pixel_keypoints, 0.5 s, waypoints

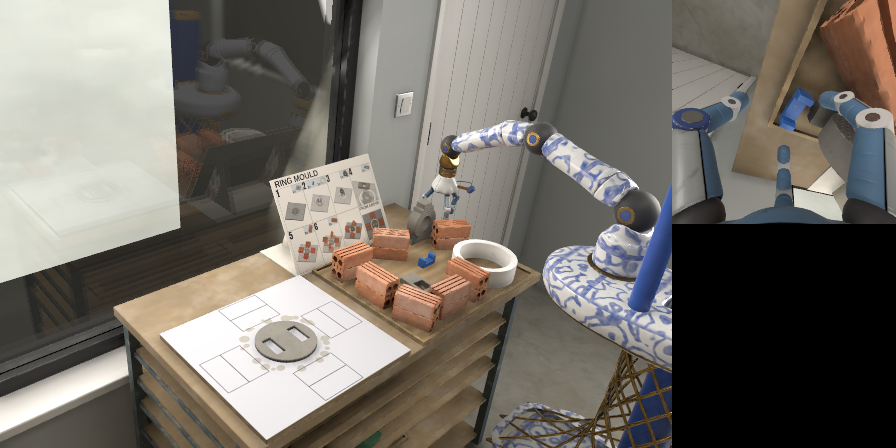R 369 -37 2112, -7 89 46, -81 22 -54, 89, tips 0 -52 147, 46 26 147, -46 26 147. Base. Camera 984, 7 -88 -46

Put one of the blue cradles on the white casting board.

R607450508613490509590501506t500499499i500500501m500500501 B500500500
